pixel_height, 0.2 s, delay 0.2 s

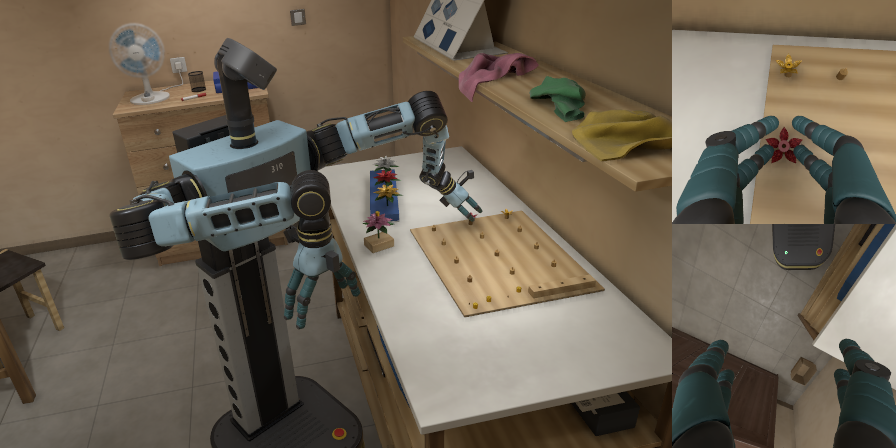R -77 629 845, 0 100 0, 76 0 65, 112, tips 19 -66 131, 19 66 131, -19 66 131, -19 -66 131. L 379 902 1646, 63 77 15, 23 0 -97, 13, tips 19 16 130, 19 -13 130, -19 -19 132, -19 19 132. Base. Camera 956, -4 48 87, 100 8 0

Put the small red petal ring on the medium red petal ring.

R322300327500500500500 L472208065500500500499t500499500i500500500m500505499r500494499 B500500500
